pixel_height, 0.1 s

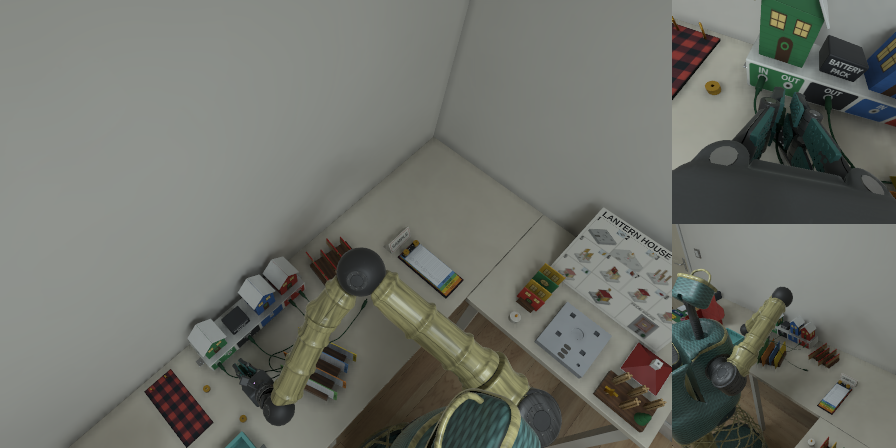R -292 1500 346, -59 55 59, 71 0 70, 11. Camera 1568, 0 87 50, 100 0 0

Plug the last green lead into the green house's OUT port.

R241367058500500500489
